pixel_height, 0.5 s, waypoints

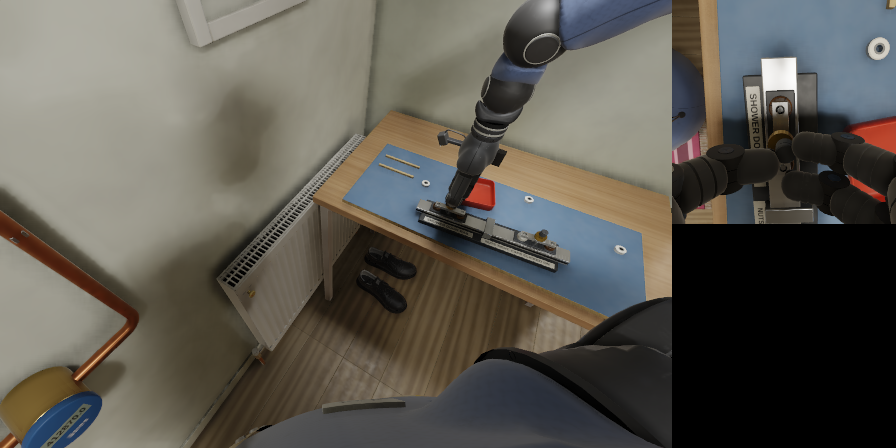R 293 506 485, 0 100 0, 55 0 84, 5, tips 0 -15 158, 15 15 160, -15 9 159. Base. Camera 606, 1 78 62, 100 -1 0

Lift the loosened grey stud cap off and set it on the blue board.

R436187100500598500495t500502499i500498498m500500500 B500500500
